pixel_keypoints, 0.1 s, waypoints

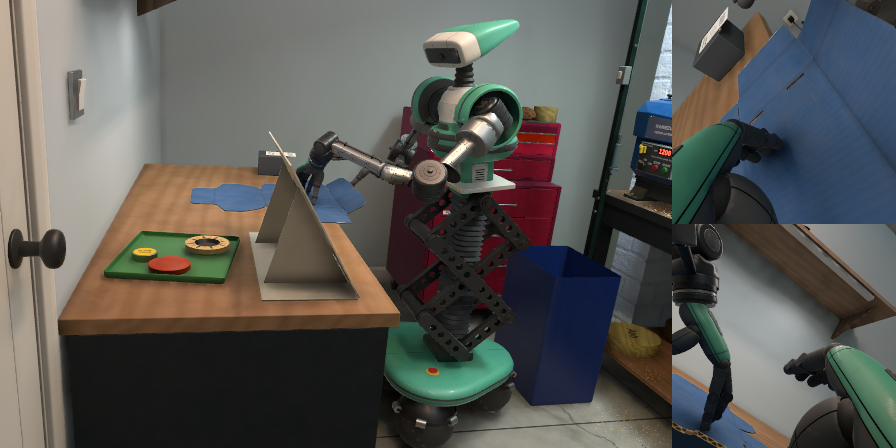R 17 -175 1952, -89 44 -9, -38 -85 -37, 96, tips 14 -18 121, 21 104 125, 4 106 125, -13 107 122, -28 104 102. L -85 -87 1850, -22 94 26, 26 32 -91, 96, tips 14 14 122, 21 -106 124, 3 -107 125, -13 -107 122, -28 -104 102. Base. Camera 1303, 8 -96 -28

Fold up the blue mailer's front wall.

R526383489504430493489391495t502508503i500502500m500499501r500500500l500500500 L481409501477471504469457499t504493502i500500500m502499500 B501500500
